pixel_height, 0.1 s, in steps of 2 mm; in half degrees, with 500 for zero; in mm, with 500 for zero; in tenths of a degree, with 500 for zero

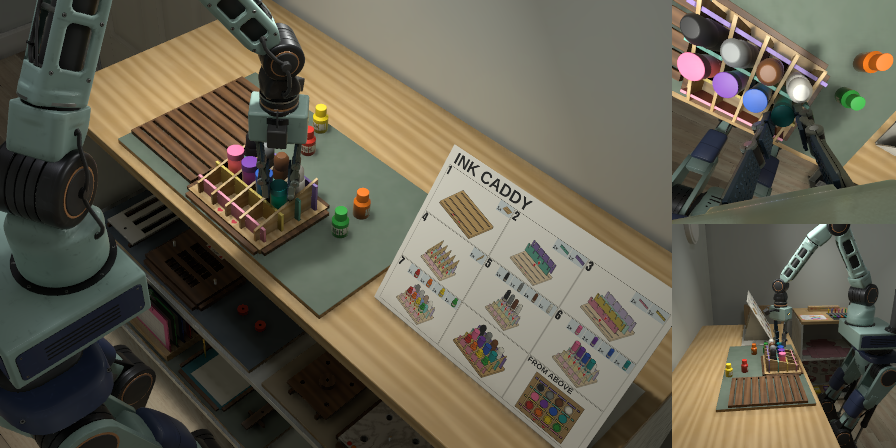R -53 1004 1075, 0 100 1, 100 0 -3, 30. Base. Camera 1910, 4 71 70, 100 -5 0

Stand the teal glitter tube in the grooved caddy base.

R277185452500500500515 B500500500
